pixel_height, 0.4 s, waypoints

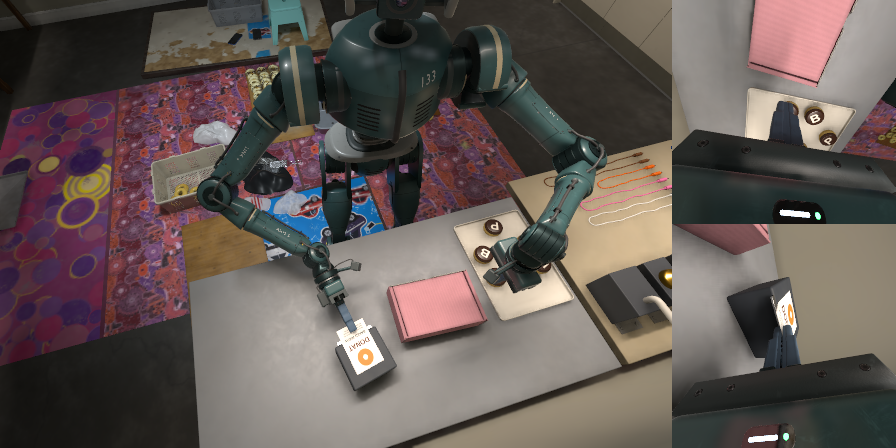R 21 864 167, 45 24 -86, 11 -97 -22, 0. L 382 776 265, 1 100 1, -26 0 96, 0. Base. Camera 946, -2 88 48, 100 2 0

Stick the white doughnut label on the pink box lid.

R347305142507502503499 L496278170500500500501 B500500500
